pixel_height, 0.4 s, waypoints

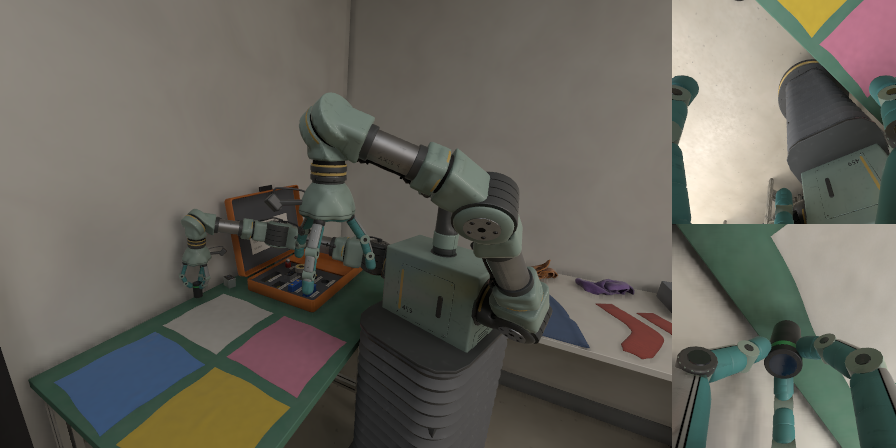R -487 545 1019, -9 99 4, 1 5 -100, 27, tips 0 -21 146, 18 10 146, -20 11 146. L -9 226 504, 0 100 0, -67 0 74, 142, tips 0 82 147, 71 -41 147, -71 -41 147. Base. Camera 622, 1 28 96, 100 -4 0

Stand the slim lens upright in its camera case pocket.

R201272135501486500485t500510495i487492493m513493494 L325264396 B500500500
